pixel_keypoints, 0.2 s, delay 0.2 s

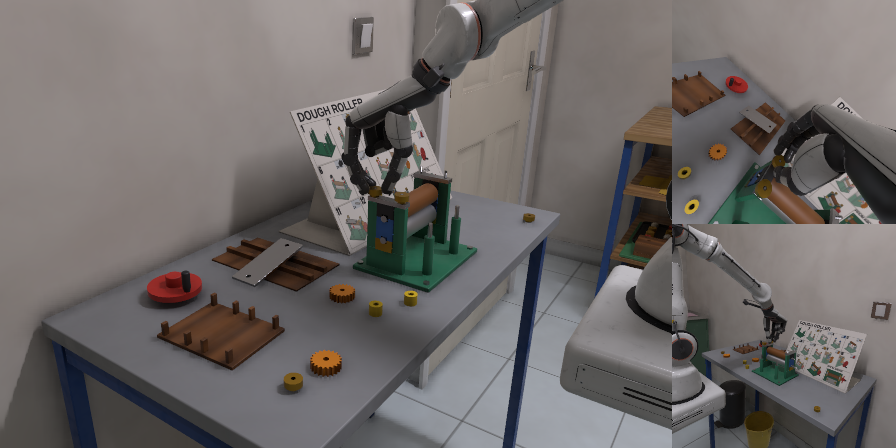R 71 -71 1039, 0 93 37, -90 -16 40, 14, tips 17 48 176, 33 84 177, 9 82 177, -15 61 79, -31 59 72. Base. Camera 496, 1 -93 -38

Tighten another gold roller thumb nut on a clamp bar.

R540336497543439499533435497t512521493i498490497m500492497r500500500l501500500 B500500500
